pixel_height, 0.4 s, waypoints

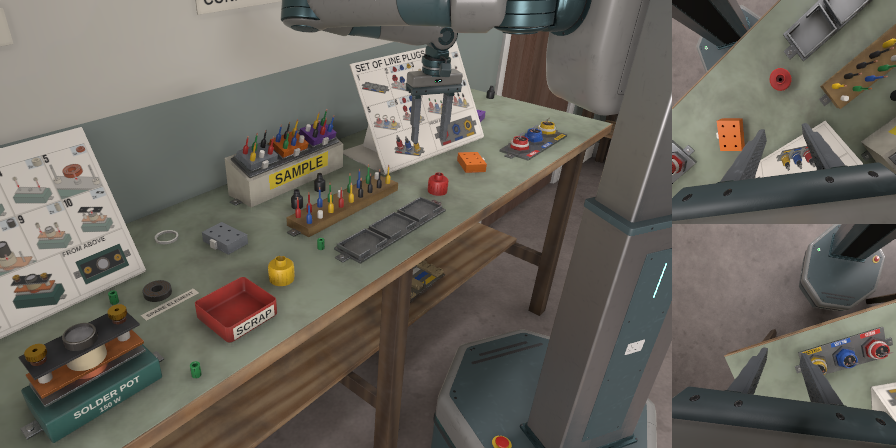R 772 512 1595, 0 100 0, -94 0 -33, 60. L 241 541 1340, 0 100 0, -97 0 -24, 66. Base. Camera 651, 0 52 86, 100 0 0

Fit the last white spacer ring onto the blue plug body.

R596094139 L370149107500497500500
